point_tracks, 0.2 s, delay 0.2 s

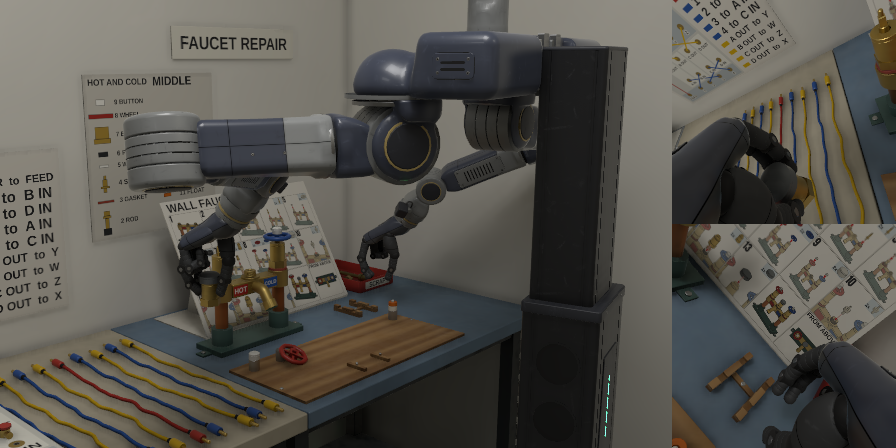R 97 112 1798, 0 98 21, -90 -10 43, 30, tips 15 24 124, 24 69 125, 6 69 126, -10 40 66, -22 39 60. L -211 105 1334, 0 98 20, 92 8 -39, 22, tips 15 -28 124, 24 -65 125, 6 -65 125, -10 -43 56, -22 -42 51. Base. Camera 1380, 0 -98 -20
0: (378.6, 220.4, 1.773)
1: (388.0, 273.9, 1.787)
2: (367.7, 271.2, 1.808)
3: (0.015, 0.024, 0.124)
4: (0.024, 0.069, 0.125)
5: (0.006, 0.069, 0.126)
6: (-0.010, 0.040, 0.066)
7: (-0.022, 0.039, 0.060)
10: (206.8, 215.7, 1.310)
11: (220.2, 287.3, 1.326)
12: (198.5, 284.6, 1.343)
13: (0.015, -0.028, 0.124)
14: (0.024, -0.065, 0.125)
15: (0.006, -0.065, 0.125)
16: (-0.010, -0.043, 0.056)
17: (-0.022, -0.042, 0.051)
base: (0.000, 0.000, 0.000)

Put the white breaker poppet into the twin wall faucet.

0: (392.6, 232.2, 1.695)
1: (402.9, 287.7, 1.710)
2: (381.3, 285.2, 1.730)
3: (0.014, 0.025, 0.124)
6: (-0.010, 0.040, 0.065)
10: (206.8, 215.4, 1.309)
11: (216.3, 286.6, 1.329)
12: (202.4, 284.9, 1.339)
13: (0.016, -0.041, 0.121)
14: (0.022, -0.057, 0.123)
15: (0.007, -0.059, 0.123)
17: (-0.021, -0.041, 0.051)
